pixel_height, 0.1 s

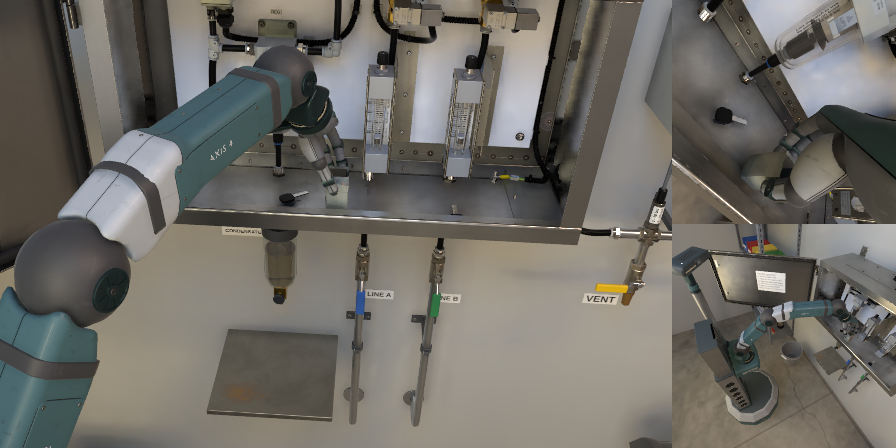R 11 523 910, 33 94 -4, 11 0 99, 29, tips 15 23 124, 22 66 125, 4 68 125. Camera 584, 2 55 83, 100 -3 0

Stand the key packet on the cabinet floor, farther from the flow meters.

R325166078500498500485t501508499i500494499m500498499
